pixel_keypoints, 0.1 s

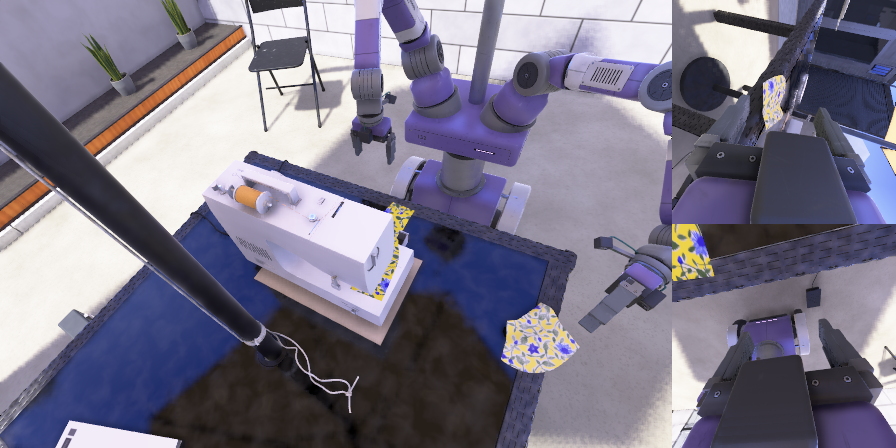R 112 -204 981, 17 59 79, -85 -33 42, 94. L 505 187 655, -73 68 2, -40 -41 -82, 94. Camera 1477, -17 -59 -79

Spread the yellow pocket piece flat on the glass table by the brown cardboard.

R534344500 L794588534757641533744655535
